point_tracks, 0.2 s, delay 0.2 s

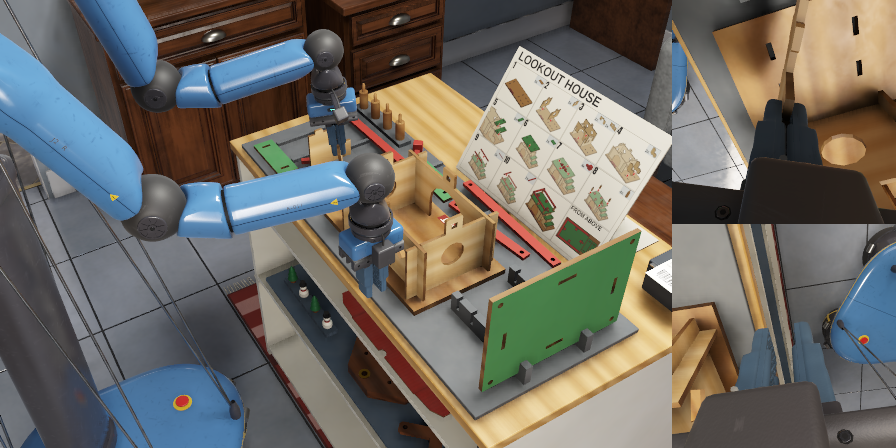R 61 101 1294, 5 76 65, -86 36 -36, 17. L 5 -159 1589, 13 74 66, 99 -13 -4, 5. Base. Camera 1063, -5 -76 -65
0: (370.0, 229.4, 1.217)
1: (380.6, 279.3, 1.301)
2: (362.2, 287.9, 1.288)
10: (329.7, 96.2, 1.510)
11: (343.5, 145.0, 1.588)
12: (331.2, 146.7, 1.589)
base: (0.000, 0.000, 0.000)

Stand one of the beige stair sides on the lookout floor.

10: (332.6, 102.4, 1.490)
11: (345.2, 150.2, 1.572)
12: (336.0, 153.3, 1.568)
